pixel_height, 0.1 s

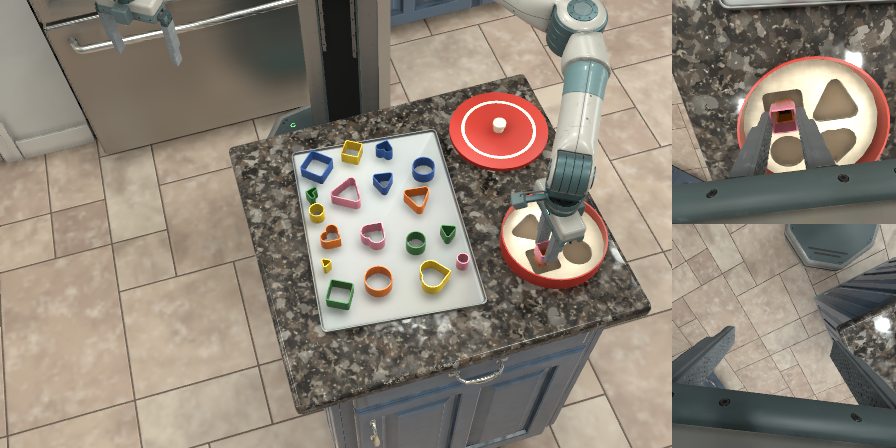R -478 1246 1242, 0 100 0, 94 0 -33, 128. L 345 1425 828, 0 100 0, -27 0 96, 32. Base. Camera 1481, -5 84 53, 100 6 0

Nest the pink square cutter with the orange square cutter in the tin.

R147051235500500500500 L544252038500500500494
